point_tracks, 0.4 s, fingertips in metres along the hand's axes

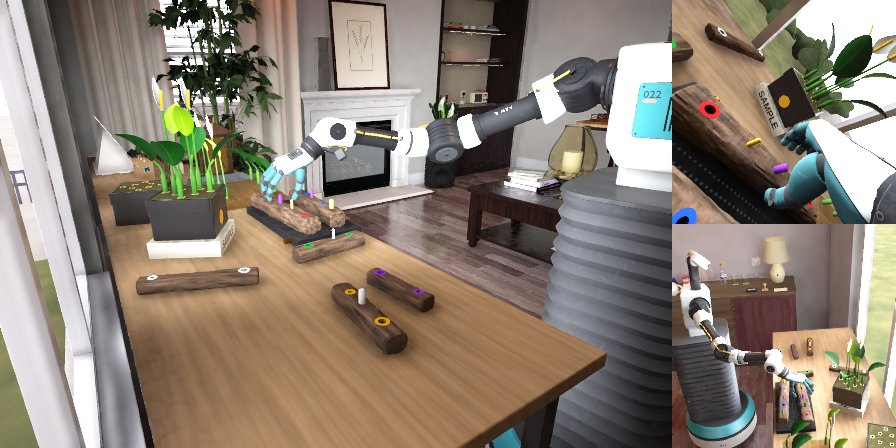R -150 -78 1146, -29 85 43, -80 3 -61, 67, tips 15 6 125, 21 87 126, 4 88 125, -12 88 122, -27 89 109. Base. Camera 383, -2 -95 -32
0: (292.0, 155.2, 1.094)
1: (294.6, 195.0, 1.172)
2: (267.3, 194.7, 1.120)
3 thumb: (0.015, 0.006, 0.125)
4 index: (0.021, 0.087, 0.126)
5 middle: (0.004, 0.088, 0.125)
6 ring: (-0.012, 0.088, 0.122)
7 little: (-0.027, 0.089, 0.109)
base: (0.000, 0.000, 0.000)

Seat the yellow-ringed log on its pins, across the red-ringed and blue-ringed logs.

0: (292.4, 154.5, 1.090)
1: (294.9, 194.6, 1.168)
2: (267.6, 194.3, 1.115)
3 thumb: (0.015, 0.005, 0.124)
4 index: (0.021, 0.087, 0.125)
